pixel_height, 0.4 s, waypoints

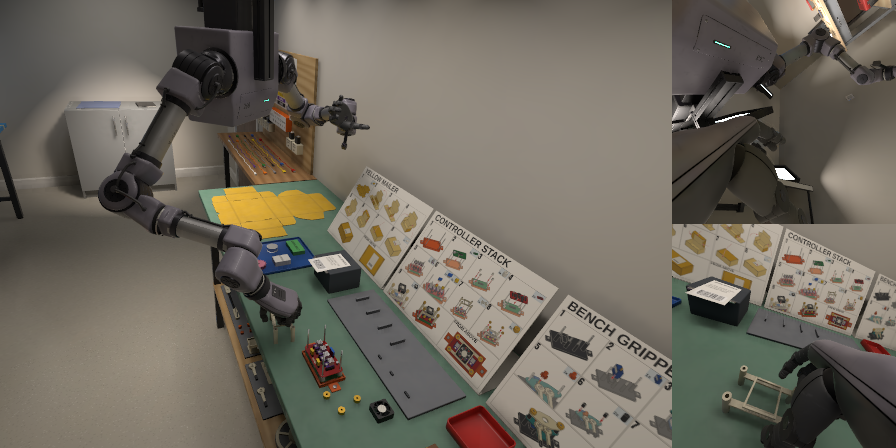R -93 668 794, -6 97 23, 99 3 14, 41, tips 15 8 124, 24 85 126, 5 43 74, -11 40 66, -27 38 59. L 69 250 1256, 50 -18 -85, 83 39 40, 96, tips 15 12 123, 26 -105 124, 5 -106 125, -16 -106 122, -40 -102 103. Base. Camera 727, 3 44 90, 100 -7 0

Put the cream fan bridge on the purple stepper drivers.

R280315059474500491501t500499500i500501500m500501499r500500500l500500500 L351119478500500500500t500500500i500500500m500500500 B500500500
